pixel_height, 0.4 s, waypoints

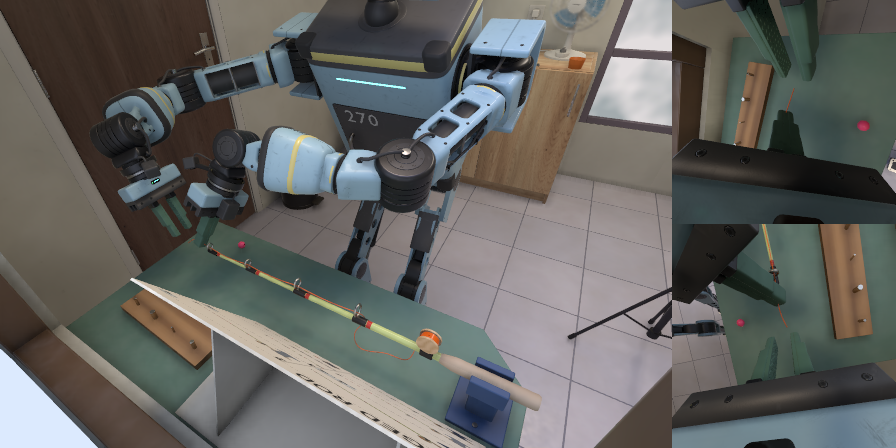R -356 452 595, 34 91 -22, -53 0 -85, 20. L -301 460 558, -50 83 -26, 47 51 72, 0. Base. Camera 562, -3 61 79, 100 5 0

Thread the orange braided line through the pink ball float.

R203213086492500486500 L223232085518519488500 B500500500
